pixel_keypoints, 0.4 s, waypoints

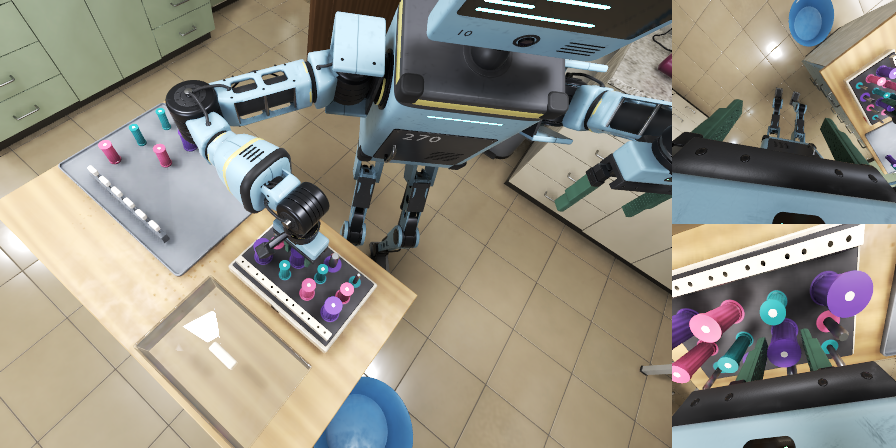R -84 69 780, -13 46 88, -77 -60 20, 46. L 417 -29 542, -13 46 88, -99 -7 -11, 110. Base. Camera 1692, 13 -46 -88

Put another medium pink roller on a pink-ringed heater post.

R462488440 L835400501 B500500500
